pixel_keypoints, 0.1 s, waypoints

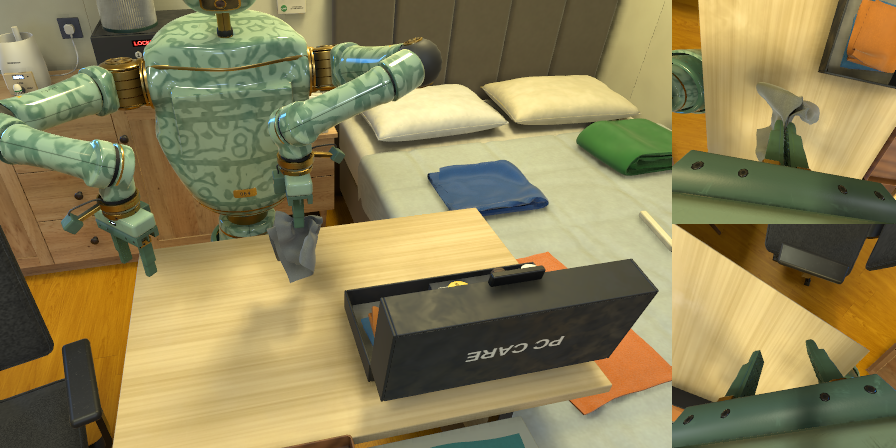R -374 72 969, 0 81 59, -84 -32 44, 60. L -77 -8 1047, -1 81 59, 18 58 -79, 4. Base. Camera 811, 0 -81 -59

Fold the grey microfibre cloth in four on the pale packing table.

R287477501 L459416501462497503461489498 B500500500
